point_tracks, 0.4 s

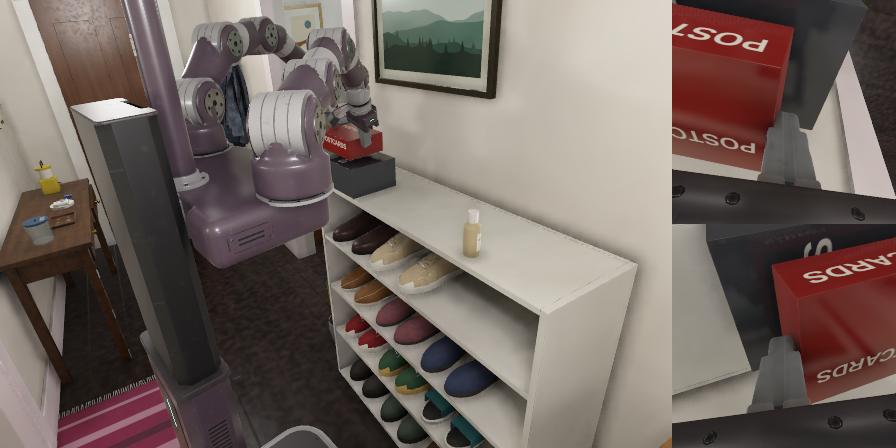R 93 -255 1335, 18 63 75, -58 -55 60, 0. L -1 -332 1483, 42 74 52, -48 -31 82, 0. Camera 527, -9 -89 -44
0: (359.6, 108.9, 1.245)
1: (367.0, 142.4, 1.329)
2: (363.0, 139.6, 1.341)
10: (319.4, 95.7, 1.420)
11: (333.2, 126.6, 1.491)
12: (336.0, 127.3, 1.474)

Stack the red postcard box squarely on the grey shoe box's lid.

0: (357.6, 114.6, 1.259)
1: (364.8, 146.8, 1.346)
2: (360.8, 143.8, 1.358)
10: (319.1, 101.7, 1.431)
11: (333.0, 132.2, 1.500)
12: (335.7, 132.9, 1.484)
